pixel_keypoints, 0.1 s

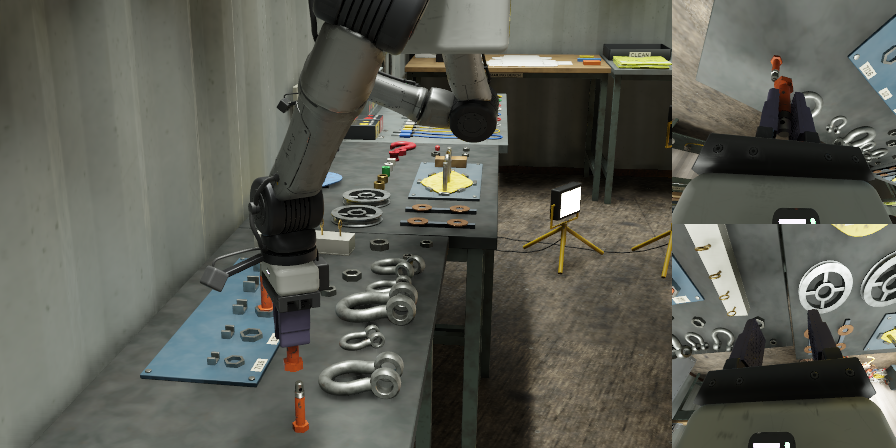R -17 -164 1847, 2 95 31, 14 -31 94, 54. L -57 139 1085, 2 95 31, -29 -29 91, 15. Base. Camera 597, -2 -95 -31

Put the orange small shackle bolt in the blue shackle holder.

R490306500 L439513557443633549443642562 B500500500
